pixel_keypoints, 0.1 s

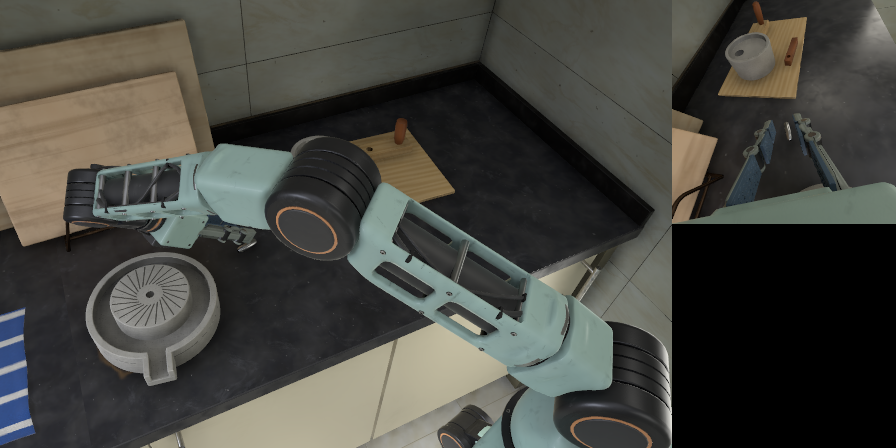R -175 6 931, 50 14 86, 67 56 -48, 34. Base. Camera 771, 4 -67 -74

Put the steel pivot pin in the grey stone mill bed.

R350503518391504516409530517 B500500500
